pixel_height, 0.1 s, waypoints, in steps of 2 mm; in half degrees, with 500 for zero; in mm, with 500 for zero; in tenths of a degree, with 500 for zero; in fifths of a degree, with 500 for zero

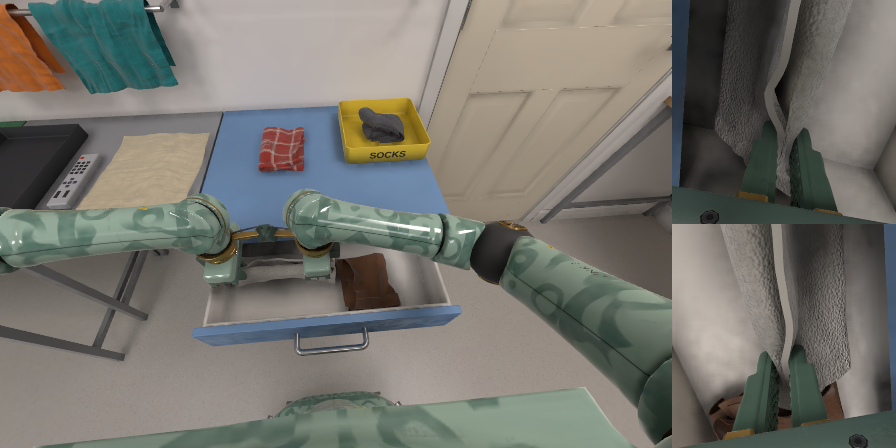R -39 526 251, -1 100 7, -8 -7 99, 10. L -210 526 238, 0 100 7, 9 7 -99, 10. Base. Head -5 55. Camera 1281, 0 82 57, 100 0 0

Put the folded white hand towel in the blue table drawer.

R318272373501500500496 L241277373501500500496 B499501500
